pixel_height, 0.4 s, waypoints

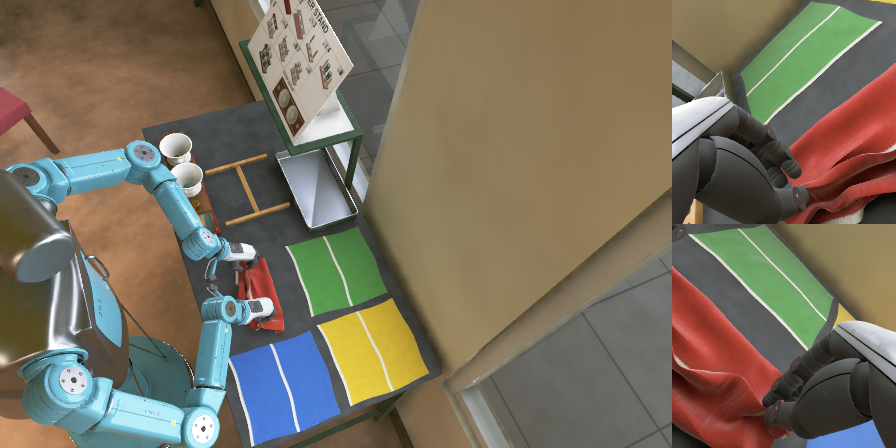R -67 1452 518, 1 100 0, 92 -1 39, 0, tips 13 43 124, 21 51 125, 4 54 124. L -124 1450 673, 2 100 1, -92 2 -39, 9, tips 16 -35 123, 21 -58 124, 4 -61 125. Base. Camera 1500, 9 86 50, 99 -10 0

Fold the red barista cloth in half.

R259316048t506531484i498479490m501493496 L245265050500500500509t499505502i501495501m500498501
